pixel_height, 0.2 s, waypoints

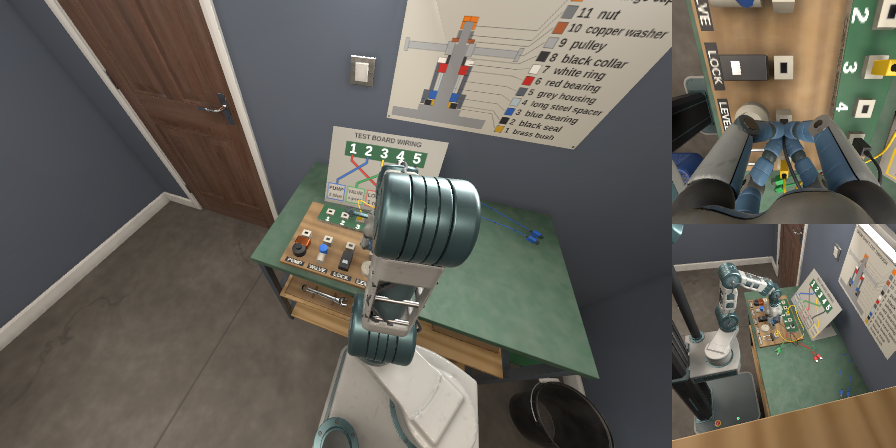R 131 621 394, 0 100 1, 90 0 43, 4, tips 0 -12 156, 12 0 156, 0 11 156, -11 0 156. Base. Head 20 52. Camera 707, 0 79 62, 100 0 0

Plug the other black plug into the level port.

R375246080500500500496t500511493i482500489m500482489r519500489 B500500500
